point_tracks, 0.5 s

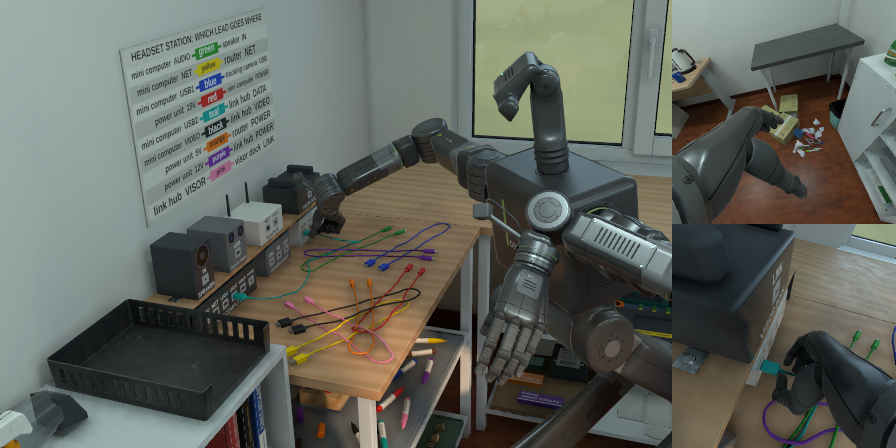R -58 35 2237, -38 81 45, 45 -27 85, 7, tips 18 31 106, 18 63 108, 6 44 74, -10 40 66, -21 39 60. L 226 188 1186, -35 83 43, 19 -38 90, 96, tips 15 12 123, 21 -106 124, 4 -106 125, -13 -107 122, -28 -104 102. Base. Camera 907, -6 -92 -38
0: (330.6, 200.5, 2.183)
1: (312.5, 236.5, 2.226)
2: (316.9, 233.8, 2.249)
3: (0.018, 0.031, 0.106)
4: (0.018, 0.063, 0.108)
5: (0.006, 0.044, 0.074)
6: (-0.010, 0.040, 0.066)
7: (-0.021, 0.039, 0.060)
10: (520.4, 284.0, 1.134)
11: (485.3, 328.3, 1.238)
12: (484.0, 369.0, 1.133)
13: (0.015, 0.012, 0.123)
14: (0.021, -0.106, 0.124)
15: (0.004, -0.106, 0.125)
16: (-0.013, -0.107, 0.122)
17: (-0.028, -0.104, 0.102)
base: (0.000, 0.000, 0.000)

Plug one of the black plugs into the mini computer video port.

0: (339.7, 191.7, 2.140)
1: (321.4, 228.9, 2.181)
2: (325.6, 226.2, 2.205)
3: (0.018, 0.031, 0.107)
4: (0.018, 0.062, 0.107)
5: (0.006, 0.043, 0.074)
6: (-0.010, 0.040, 0.065)
10: (520.9, 283.9, 1.134)
11: (485.6, 328.2, 1.238)
12: (484.3, 368.8, 1.133)
